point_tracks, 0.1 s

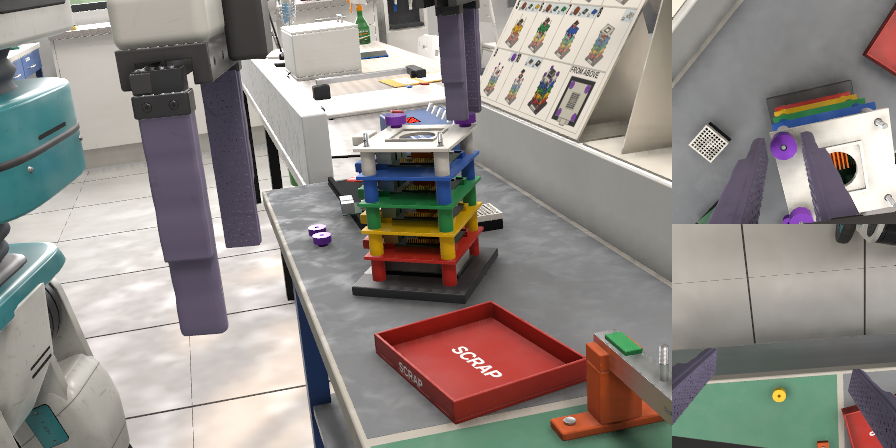R -68 25 508, 11 95 30, 4 -31 95, 128. L 149 -137 968, 11 95 31, -47 32 -82, 33. Base. Camera 379, -11 -95 -30
0: (192.3, 65.7, 0.471)
1: (199.4, 313.6, 0.438)
2: (241.6, 225.4, 0.578)
10: (456.5, -1.3, 0.931)
11: (454.8, 109.6, 0.946)
12: (470.6, 100.4, 0.990)
base: (0.000, 0.000, 0.000)

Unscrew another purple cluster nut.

10: (456.7, 2.4, 0.933)
11: (455.0, 113.1, 0.948)
12: (470.7, 103.7, 0.991)
